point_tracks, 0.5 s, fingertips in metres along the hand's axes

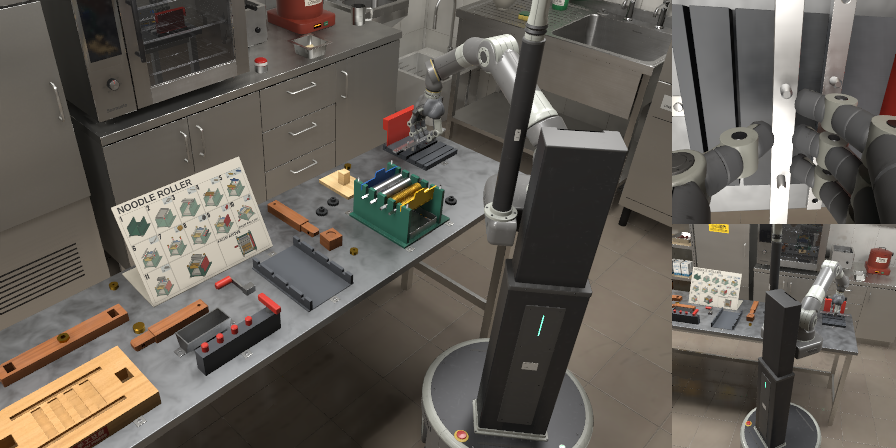R 342 -339 2480, -7 77 64, -68 -50 53, 12, tips 0 -19 175, 30 16 178, 0 16 178, -30 16 178. Base. Camera 2115, 1 -81 -59
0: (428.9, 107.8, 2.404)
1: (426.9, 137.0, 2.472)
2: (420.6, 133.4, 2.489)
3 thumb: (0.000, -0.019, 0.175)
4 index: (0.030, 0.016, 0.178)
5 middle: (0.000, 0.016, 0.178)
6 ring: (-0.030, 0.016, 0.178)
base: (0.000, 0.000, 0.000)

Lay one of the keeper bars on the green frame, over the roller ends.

0: (428.2, 109.0, 2.360)
1: (425.5, 138.0, 2.432)
2: (421.0, 136.1, 2.440)
3 thumb: (0.000, 0.003, 0.165)
4 index: (0.030, 0.003, 0.173)
5 middle: (0.000, 0.003, 0.173)
6 ring: (-0.030, 0.003, 0.173)
